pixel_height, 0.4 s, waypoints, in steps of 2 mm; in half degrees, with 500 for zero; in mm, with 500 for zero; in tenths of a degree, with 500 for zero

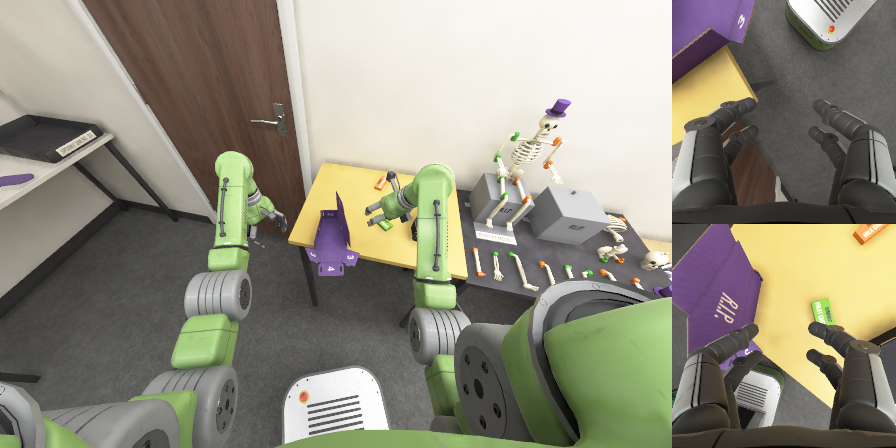R 140 547 467, -29 88 38, 90 11 42, 55, tips 18 -36 147, 18 35 147, -18 35 147, -18 -35 147. L -217 603 431, 14 98 -10, -66 2 -75, 62, tips 19 39 147, 18 -39 147, -18 -39 147, -18 39 147. Base. Camera 1516, 0 79 62, 100 0 0

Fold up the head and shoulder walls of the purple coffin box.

R379214484500500500501t500501500i500500500m500500500r500500500 L270233457500500500501i500500500m500500500r500500500 B497530455
